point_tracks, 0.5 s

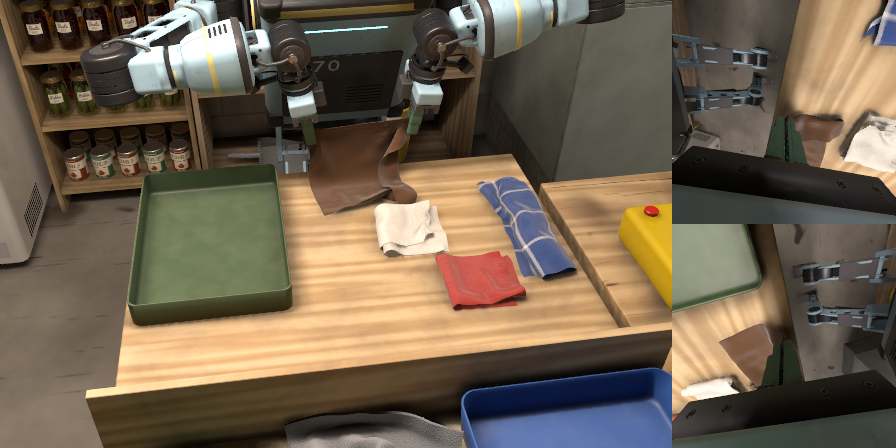R -51 -171 1391, 15 68 72, -14 -71 69, 2. L 152 -195 1411, -12 69 71, 14 72 -68, 2. Base. Camera 832, -1 -78 -62
0: (297.4, 86.1, 1.305)
1: (309.7, 139.4, 1.384)
2: (308.4, 132.5, 1.399)
10: (423.8, 74.8, 1.326)
11: (412.5, 128.8, 1.404)
12: (410.1, 121.9, 1.419)
base: (0.000, 0.000, 0.000)

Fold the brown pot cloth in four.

0: (297.9, 69.2, 1.249)
1: (310.9, 127.5, 1.323)
2: (309.6, 120.5, 1.339)
10: (419.6, 58.8, 1.266)
11: (418.6, 117.1, 1.343)
12: (416.3, 111.0, 1.357)
